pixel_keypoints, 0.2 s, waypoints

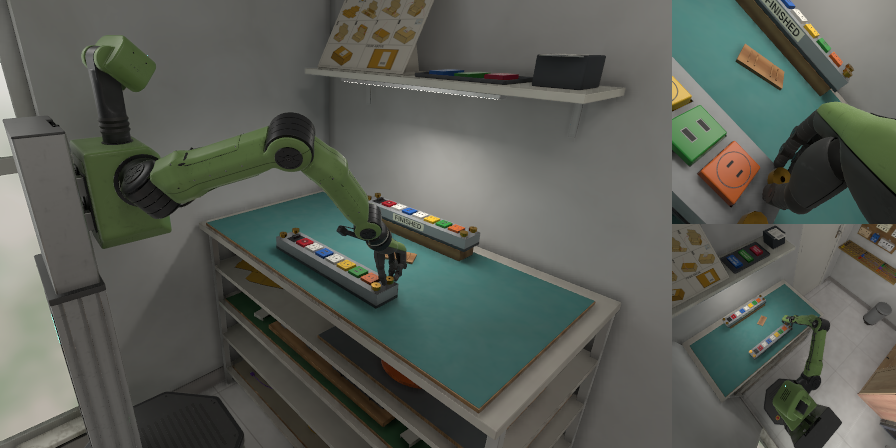R 143 146 1156, 8 95 31, 62 -29 73, 18, tips 20 31 125, 22 66 126, 4 61 124, -10 41 66. Base. Camera 1483, 1 -92 -40

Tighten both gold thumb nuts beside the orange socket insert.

R550517500549581506553577495t502534486i500484495m501486492r500500500 B500500500
